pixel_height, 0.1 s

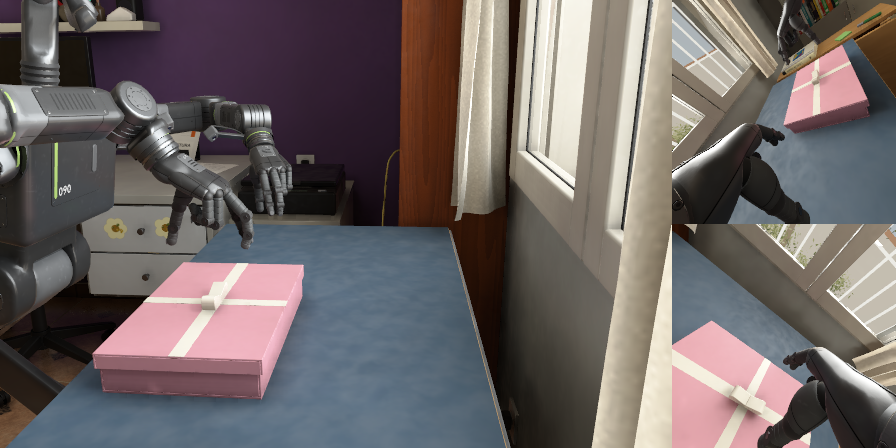R -200 279 901, 1 100 0, 99 -1 -10, 96, tips 16 -13 123, 24 106 124, 7 106 125, -10 40 65, -21 40 59. L -151 325 1262, 7 98 -16, -38 18 91, 96, tips 15 12 123, 24 -106 124, 6 -106 125, -10 -40 66, -22 -39 59. Base. Camera 469, 0 28 96, 100 1 0

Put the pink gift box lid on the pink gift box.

R208231203500500500499t500500500i500500500m500500500r500500501l500499501 L266207144t500500500i500500500m500500500r500500500l500500500 B500500500
